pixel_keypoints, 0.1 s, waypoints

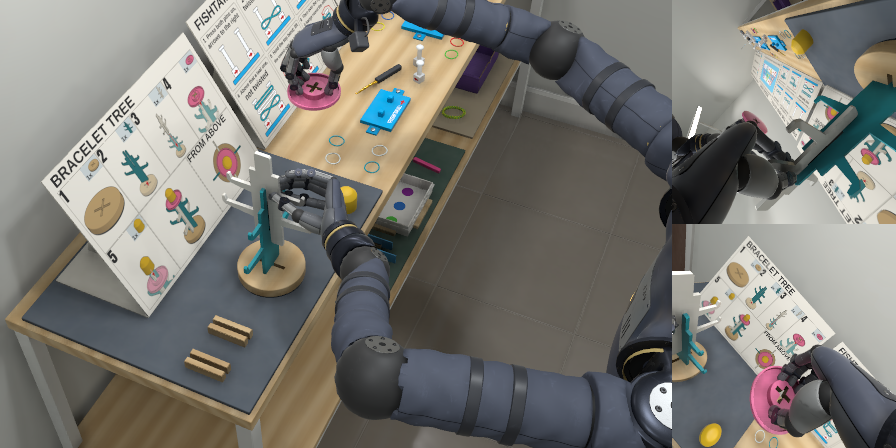R -37 -232 1616, 0 67 74, -99 -11 10, 34, tips 15 23 124, 21 71 125, 4 72 125, -12 66 122, -28 67 109. L -88 -48 1525, -89 -36 27, -43 56 -71, 1, tips 15 -36 125, 22 -53 126, 5 -52 123, -13 -47 121, -28 -49 109. Camera 1311, 0 -67 -74

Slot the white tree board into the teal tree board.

R475209500488296501466294500t503527492i498484495m500491498r500502500l500500500 L510523524444487524448479522t500480493i499511496m499501500r501504498l500500500
